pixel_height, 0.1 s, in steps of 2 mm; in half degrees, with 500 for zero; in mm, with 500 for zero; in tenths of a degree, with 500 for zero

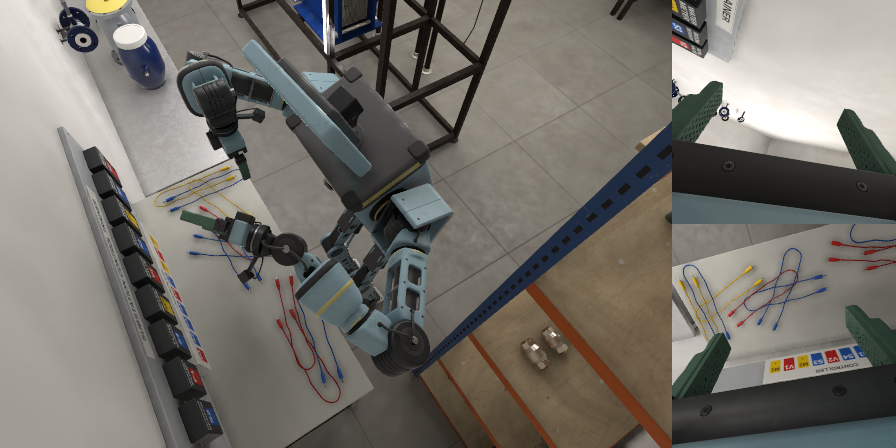R -265 843 644, 0 100 0, 51 0 -86, 110. L -301 761 415, -95 -7 29, -3 -95 -32, 110. Base. Camera 2128, -1 88 47, 100 1 0

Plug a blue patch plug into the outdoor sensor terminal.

R235158642 L203233672535486475500 B500500500
